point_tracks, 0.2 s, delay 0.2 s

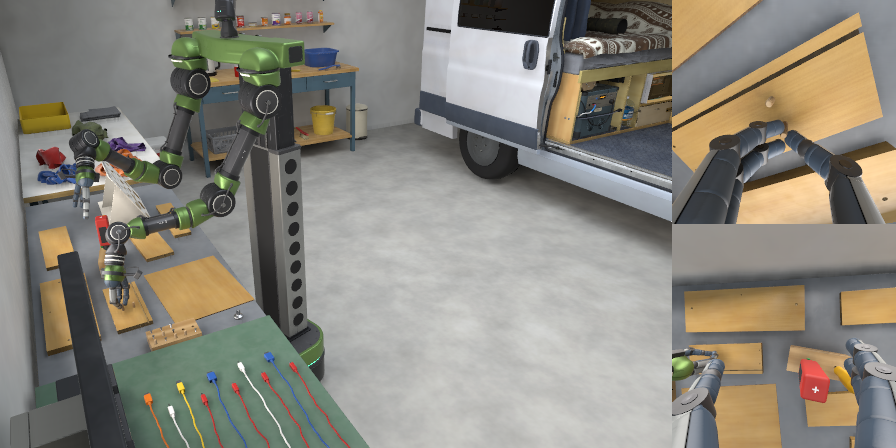R -888 -52 1884, -19 96 22, -55 -29 79, 126, tips 0 -75 146, 12 74 147, -12 74 147. L -715 262 1786, -4 87 48, -2 48 -88, 0, tips 0 9 146, 12 -8 146, -12 -5 145. Base. Camera 1045, -1 -90 -43
0: (84.1, 174.7, 1.857)
1: (85.0, 214.0, 1.826)
2: (77.7, 202.6, 1.941)
3: (0.000, -0.075, 0.146)
4: (0.012, 0.074, 0.147)
5: (-0.012, 0.074, 0.147)
10: (113.6, 272.0, 1.728)
11: (118.2, 303.8, 1.778)
12: (120.5, 300.2, 1.795)
13: (0.000, 0.009, 0.146)
14: (0.012, -0.008, 0.146)
15: (-0.012, -0.005, 0.145)
base: (0.000, 0.000, 0.000)

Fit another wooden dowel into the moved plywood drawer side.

0: (84.1, 174.7, 1.856)
1: (85.0, 214.0, 1.826)
2: (77.6, 202.7, 1.941)
5: (-0.012, 0.073, 0.146)
10: (112.9, 269.8, 1.724)
11: (117.5, 301.9, 1.773)
12: (119.8, 298.1, 1.791)
13: (0.000, 0.006, 0.145)
14: (0.012, -0.004, 0.145)
